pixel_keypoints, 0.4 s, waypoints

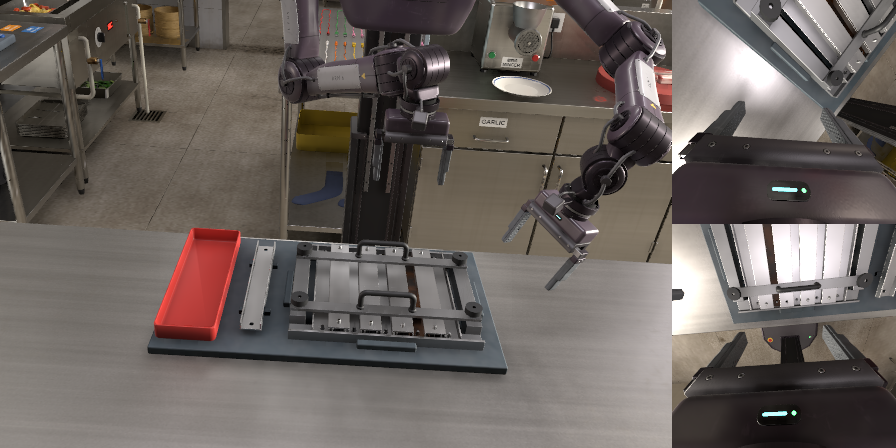R 136 -91 1182, -7 85 53, -100 -7 -2, 110. L 351 64 1142, -40 73 56, -49 -68 55, 110. Base. Camera 739, 7 -85 -52

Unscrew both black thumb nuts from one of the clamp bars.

R580336500606430500537422500 L681477435644526457667600423 B500500500
